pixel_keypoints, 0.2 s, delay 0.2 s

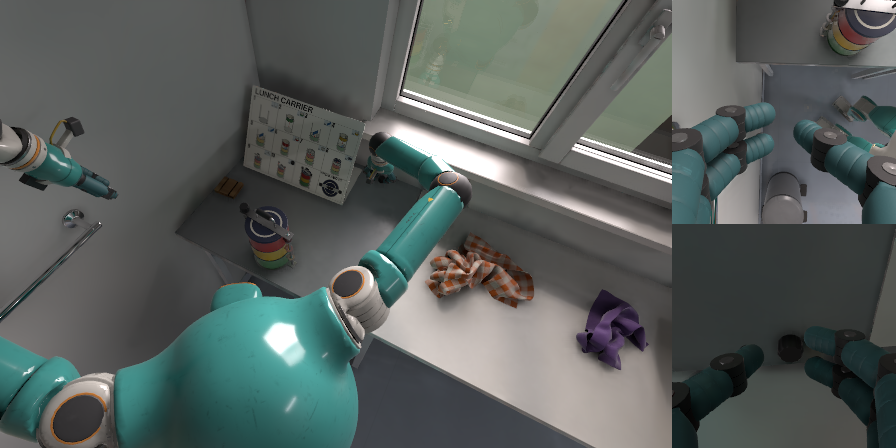R 157 -164 1202, 11 29 95, -88 -42 23, 26, tips 0 -22 145, 12 21 147, -12 21 147. L -443 -65 642, 9 26 96, 88 43 -19, 12, tips 0 15 145, 12 -14 147, -12 -14 147. Base. Camera 997, 4 -53 -85

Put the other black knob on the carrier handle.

R544407513549433513538427512t500500500i500500500m500499500 L211407500274452501263444499t500500500i500500500m500500500 B500500500
